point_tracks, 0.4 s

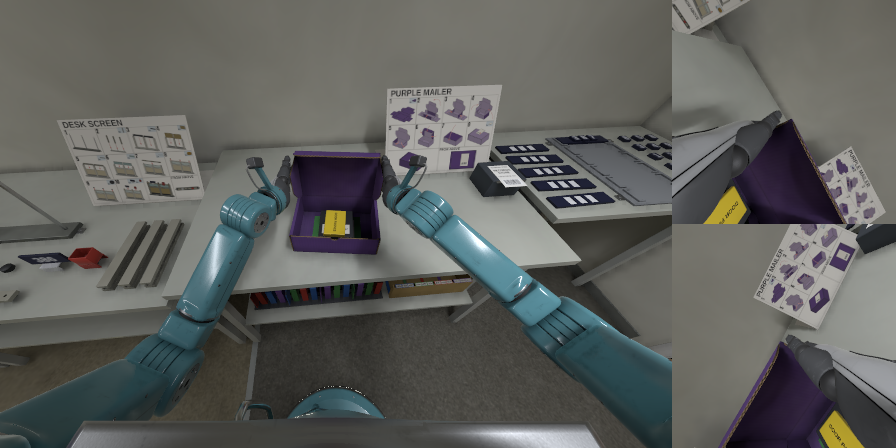R 51 -135 561, -86 -40 33, 45 -26 85, 31, tips 56 104 74, 27 143 97, 6 157 98. L -51 -135 562, 85 -41 33, 45 27 -85, 29, tips 56 -104 74, 27 -141 100, 5 -154 102. Base. Head 0 50. Camera 559, 0 -64 -77
0: (401.2, 185.4, 0.521)
1: (351.6, 169.4, 0.539)
2: (359.2, 168.3, 0.583)
3: (0.056, 0.104, 0.074)
4: (0.027, 0.143, 0.097)
5: (0.006, 0.157, 0.098)
10: (269.4, 186.0, 0.523)
11: (318.5, 169.7, 0.541)
12: (311.2, 168.5, 0.583)
13: (0.056, -0.104, 0.074)
14: (0.027, -0.141, 0.100)
15: (0.005, -0.154, 0.102)
base: (0.000, 0.000, 0.000)
head: (0.000, 0.872)

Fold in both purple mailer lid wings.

0: (392.9, 183.7, 0.522)
1: (344.4, 167.1, 0.543)
2: (352.6, 166.4, 0.584)
3: (0.055, 0.104, 0.074)
5: (0.003, 0.149, 0.105)
10: (276.8, 184.4, 0.524)
11: (325.1, 167.7, 0.546)
12: (316.8, 166.7, 0.586)
13: (0.056, -0.105, 0.074)
14: (0.026, -0.144, 0.096)
15: (0.004, -0.154, 0.102)
head: (0.002, 0.872)
